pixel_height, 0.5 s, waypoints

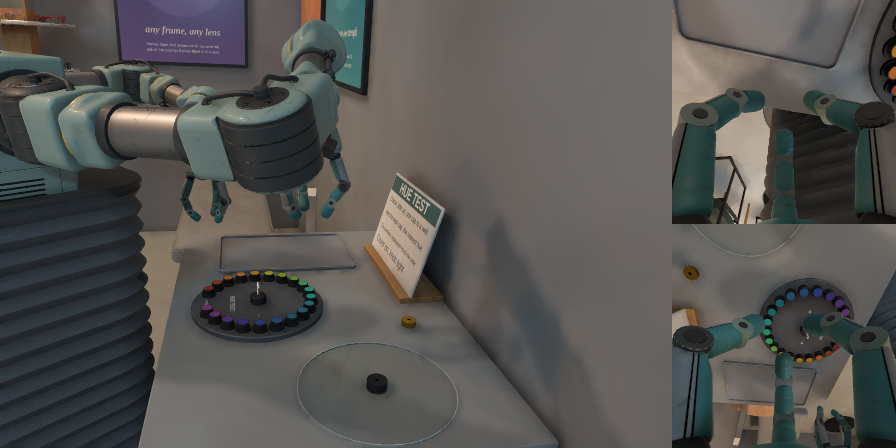R -33 247 783, 0 100 0, -98 0 19, 39, tips 0 -28 147, 24 14 147, -24 14 147. L -273 372 1099, 0 100 0, 80 0 -61, 39, tips 0 28 147, 24 -14 147, -24 -13 146. Base. Camera 491, 1 33 94, 100 -5 0

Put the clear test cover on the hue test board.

R365292150500442500501i500500500m500500500 L209213119500500500501t500499500i500500500m500500500 B500500500
